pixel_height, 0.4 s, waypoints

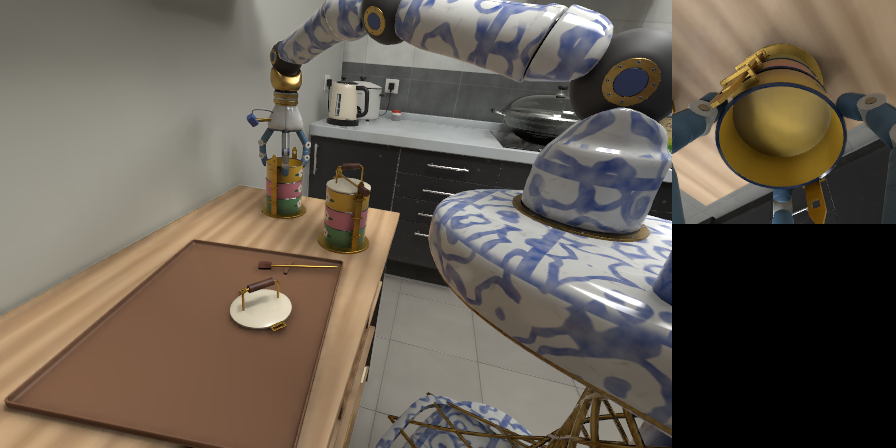R -115 247 891, 0 100 1, -15 -1 99, 94, tips 0 -57 147, 48 26 146, -47 26 147. Camera 375, 3 42 91, 100 -8 0

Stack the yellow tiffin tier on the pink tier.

R284157144500500500508t500496500i503502500m496502500
